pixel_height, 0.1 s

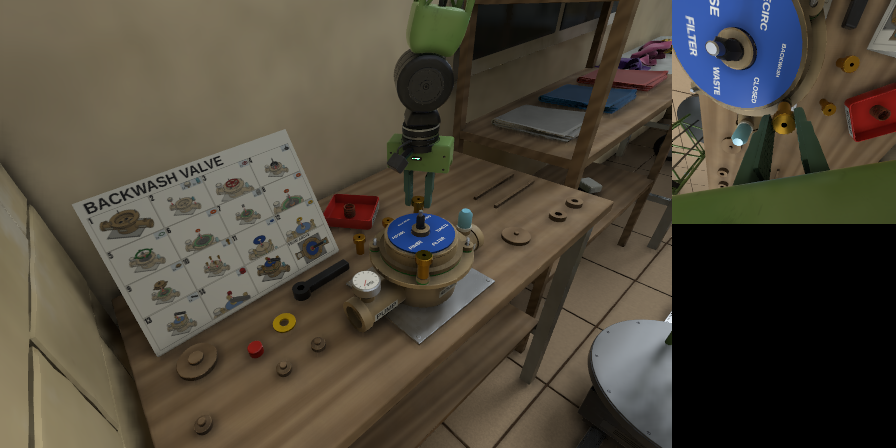R 124 392 600, 0 100 0, -91 0 41, 26. Base. Camera 529, -6 57 82, 99 11 0

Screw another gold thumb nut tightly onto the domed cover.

R417204137500541500492 B500500500
